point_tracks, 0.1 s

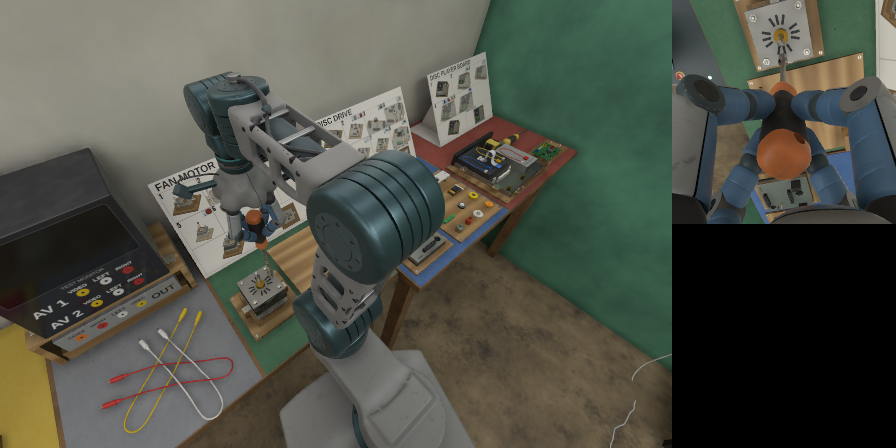R -162 6 607, 0 66 75, 34 -71 62, 26, tips 0 -23 155, 21 0 156, 0 22 157, -21 0 156. Base. Camera 1562, 0 -66 -75
0: (242.5, 181.0, 0.517)
1: (250.4, 234.1, 0.593)
2: (261.6, 218.2, 0.622)
3: (0.000, -0.023, 0.155)
4: (0.021, 0.000, 0.156)
5: (0.000, 0.022, 0.157)
6: (-0.021, 0.000, 0.156)
base: (0.000, 0.000, 0.000)

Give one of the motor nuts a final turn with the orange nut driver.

0: (245.0, 182.8, 0.513)
1: (257.9, 234.1, 0.592)
2: (258.6, 222.6, 0.612)
3: (0.000, -0.003, 0.144)
4: (-0.008, 0.000, 0.137)
5: (0.000, -0.010, 0.137)
6: (0.008, 0.000, 0.137)
